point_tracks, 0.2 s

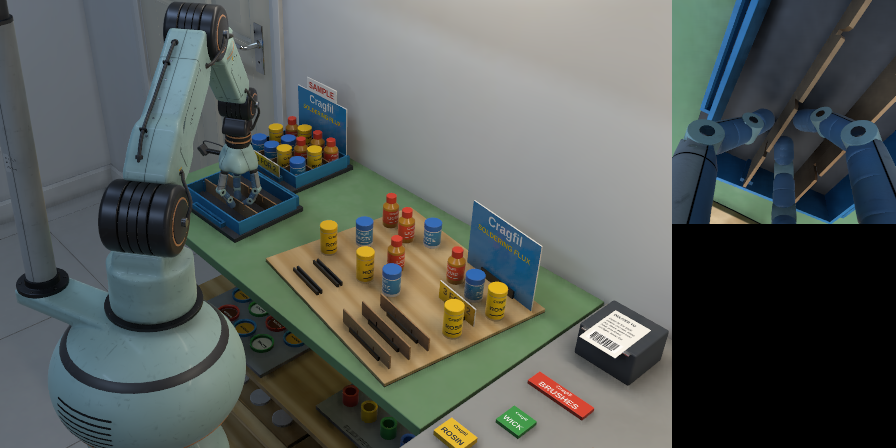R -233 -57 1934, -6 85 52, 75 -31 58, 19, tips 0 -18 147, 15 9 147, -15 8 147. Base. Camera 1064, 0 -83 -55
0: (237.2, 153.9, 1.872)
1: (230.7, 201.3, 1.923)
2: (244.1, 196.6, 1.946)
3: (0.000, -0.018, 0.147)
4: (0.015, 0.009, 0.147)
5: (-0.015, 0.008, 0.147)
base: (0.000, 0.000, 0.000)

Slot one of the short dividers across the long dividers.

0: (237.2, 149.1, 1.864)
1: (230.6, 196.9, 1.915)
2: (244.2, 192.1, 1.938)
3: (0.000, -0.019, 0.147)
5: (-0.016, 0.009, 0.147)
